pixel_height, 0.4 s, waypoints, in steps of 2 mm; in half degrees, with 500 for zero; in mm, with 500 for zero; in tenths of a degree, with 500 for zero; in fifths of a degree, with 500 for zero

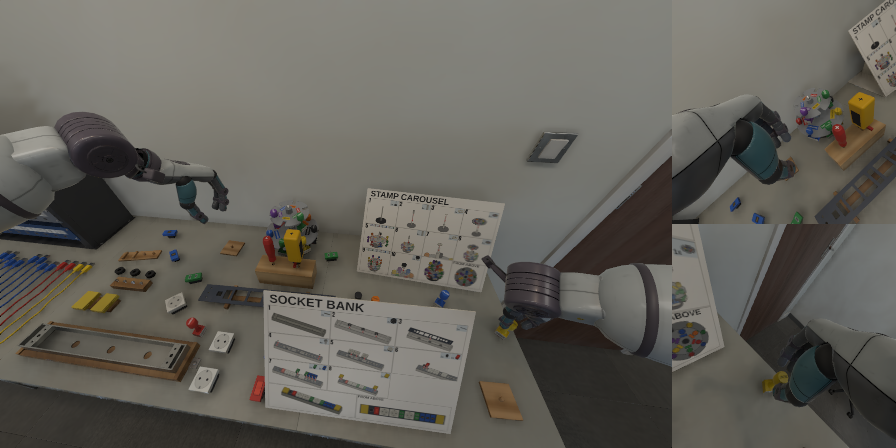R 480 597 271, 0 100 -1, 98 0 18, 32, tips 21 32 154, 33 84 154, 9 84 155. L -334 374 468, 1 100 1, -35 1 -94, 35, tips 21 -30 153, 34 -85 155, 8 -85 155. Base. Head 0 42. Camera 1458, 0 67 74, 100 0 0

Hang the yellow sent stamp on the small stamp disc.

R513322428500500500495t500506500i500498501m500496500 L210209542500500500499t500500500i500499500 B500500500
